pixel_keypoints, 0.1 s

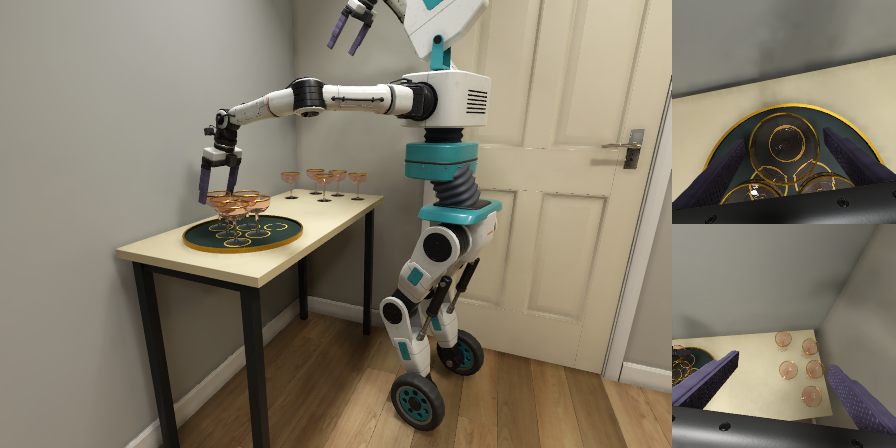R 23 -681 1394, -49 68 54, 60 -19 78, 128. L -399 -93 1202, -27 88 39, 45 -25 86, 112. Base. Camera 1114, 0 -96 -28

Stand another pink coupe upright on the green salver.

R521192500 L389389501397436501369445501 B500500500
